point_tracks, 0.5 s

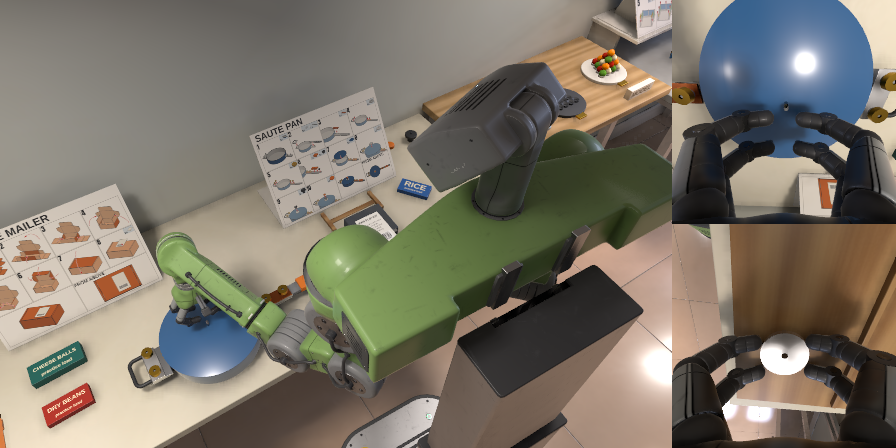R 506 -4 1560, 4 64 77, -63 -58 51, 43, tips 19 -29 131, 18 29 130, -18 30 131, -18 -29 130. L -326 216 1266, 1 61 79, -84 43 -32, 21, tips 18 19 130, 18 -18 130, -18 -17 130, -18 18 130. Base. Camera 2041, -3 -64 -77
0: (511.1, 194.5, 1.468)
1: (510.6, 227.6, 1.544)
2: (494.1, 215.6, 1.577)
3: (0.019, -0.029, 0.131)
4: (0.018, 0.029, 0.130)
5: (-0.018, 0.030, 0.131)
6: (-0.018, -0.029, 0.130)
10: (190.9, 285.7, 1.171)
11: (194.6, 314.9, 1.259)
12: (209.9, 306.9, 1.272)
13: (0.018, 0.019, 0.130)
14: (0.018, -0.018, 0.130)
15: (-0.018, -0.017, 0.130)
16: (-0.018, 0.018, 0.130)
base: (0.000, 0.000, 0.000)

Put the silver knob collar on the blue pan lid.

0: (511.2, 194.4, 1.468)
1: (507.6, 225.2, 1.550)
2: (497.1, 217.6, 1.570)
3: (0.019, -0.025, 0.130)
4: (0.018, 0.021, 0.129)
5: (-0.018, 0.021, 0.129)
6: (-0.018, -0.021, 0.129)
10: (190.8, 285.8, 1.170)
11: (194.6, 315.0, 1.259)
12: (209.9, 306.9, 1.272)
15: (-0.018, -0.018, 0.130)
